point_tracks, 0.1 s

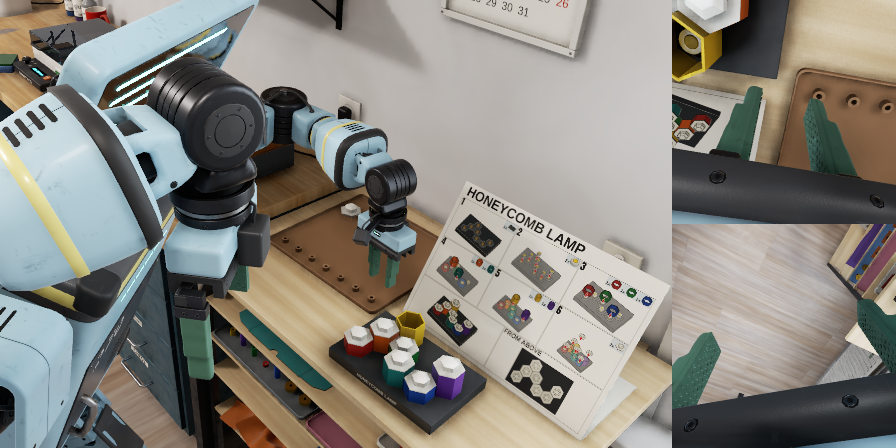R -107 88 631, -4 83 56, 15 -55 82, 110. L 90 99 1315, -4 84 55, -64 -44 63, 35. Base. Camera 927, 4 -83 -55
0: (212.4, 209.6, 0.565)
1: (198.3, 368.2, 0.578)
2: (238.7, 275.3, 0.685)
10: (386.0, 222.2, 1.249)
11: (371.7, 267.2, 1.332)
12: (391.1, 280.9, 1.297)
base: (0.000, 0.000, 0.000)

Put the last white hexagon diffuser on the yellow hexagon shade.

0: (212.1, 209.2, 0.565)
1: (198.1, 367.8, 0.578)
2: (238.5, 275.0, 0.685)
10: (374.7, 208.7, 1.294)
11: (361.6, 252.9, 1.377)
12: (379.7, 266.0, 1.342)
